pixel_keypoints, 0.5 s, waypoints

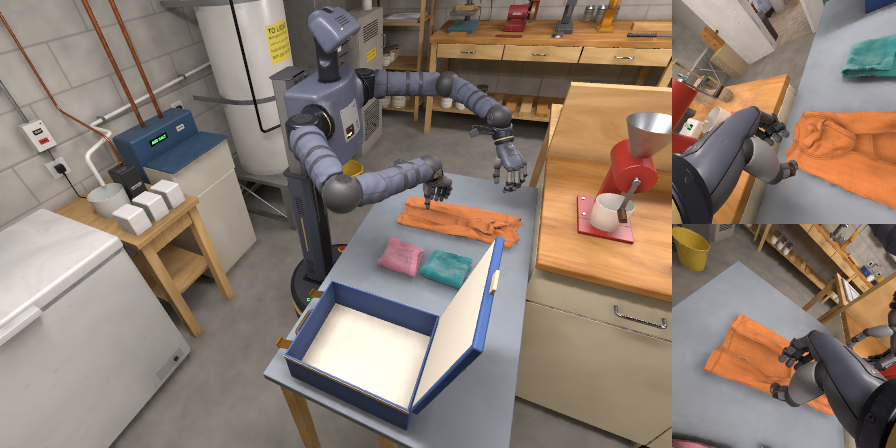R 324 -79 1180, 8 76 65, 54 -58 61, 35, tips 15 22 124, 21 72 125, 4 72 125, -13 73 122, -28 74 110. L 561 -133 1171, 8 76 64, -27 -60 75, 39, tips 14 -20 124, 21 -74 125, 4 -74 125, -13 -74 122, -27 -76 109. Base. Camera 854, -9 -76 -64

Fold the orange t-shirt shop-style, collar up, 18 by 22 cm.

R619430483606480488619469483t500500500i500499500m500499500r500499500l500499500 L676403513661443509672454517t501495500i499503500m500501500r500501500l500501500
